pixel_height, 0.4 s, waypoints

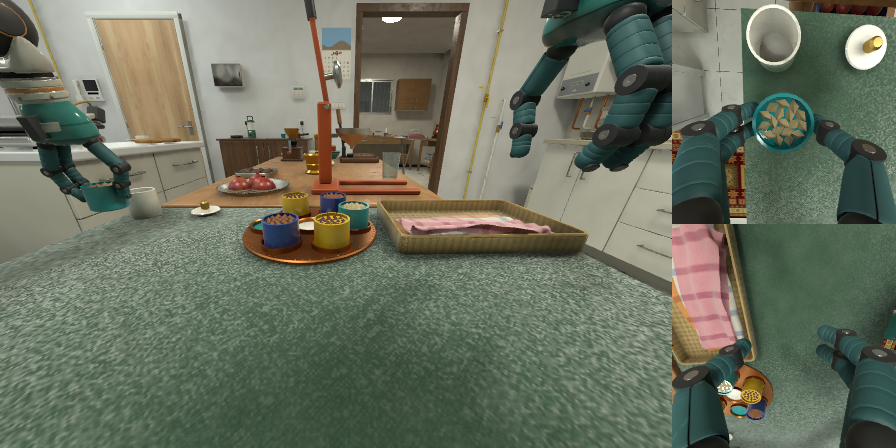R 217 13 234, 0 100 0, 1 0 -100, 71, tips 0 -45 145, 12 44 146, -12 44 147. L -428 100 410, 0 97 23, 100 0 -1, 50, tips 0 34 145, 12 -33 147, -12 -33 146. Base. Head 0 22. Camera 181, 0 38 93, 100 0 0

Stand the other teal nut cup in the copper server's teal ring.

R556146168500500500501t500500500i500500500m500500500 L181181098500500500485t500486497i500512498m500512498 B500500500 E501499
